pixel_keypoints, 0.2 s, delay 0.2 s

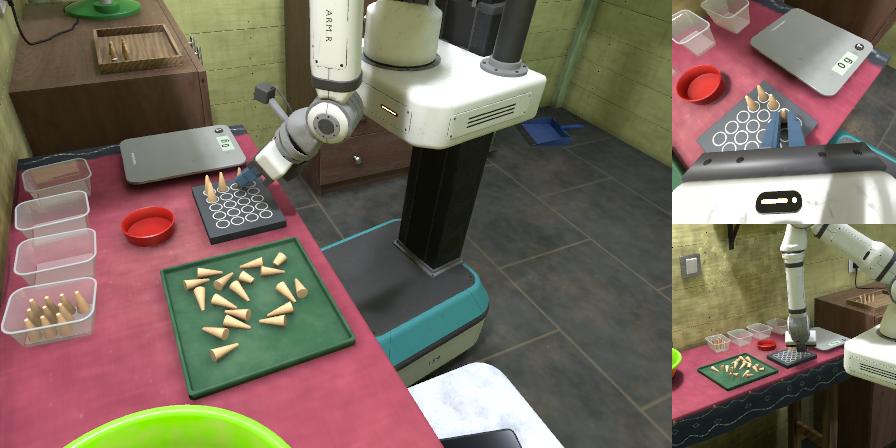R -157 -82 838, -70 35 63, 35 -60 72, 10. Base. Camera 506, 4 -78 -62

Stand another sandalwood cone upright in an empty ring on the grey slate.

R448387509402437511408427506 B500500500
